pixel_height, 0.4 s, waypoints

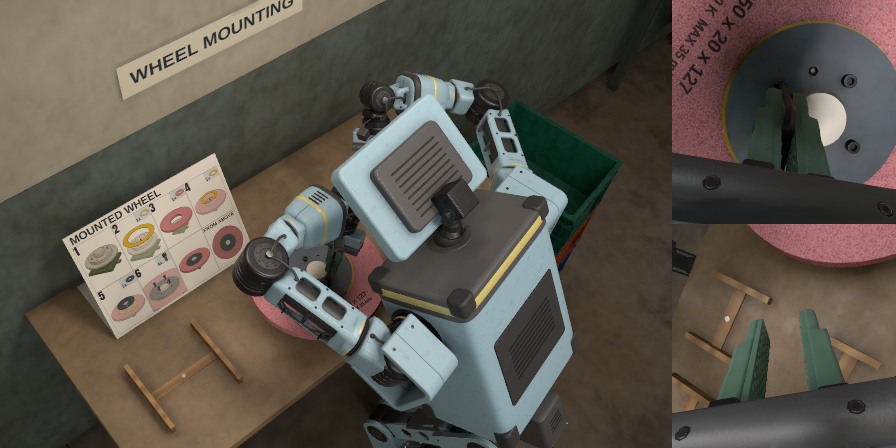R 196 1524 1250, 4 84 -55, -97 16 18, 24. L 91 1576 1003, -14 93 -33, -92 0 39, 6. Base. Camera 1733, 5 81 58, 100 -6 0

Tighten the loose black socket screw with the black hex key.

R373176209 L332266156500500500495 B501500500
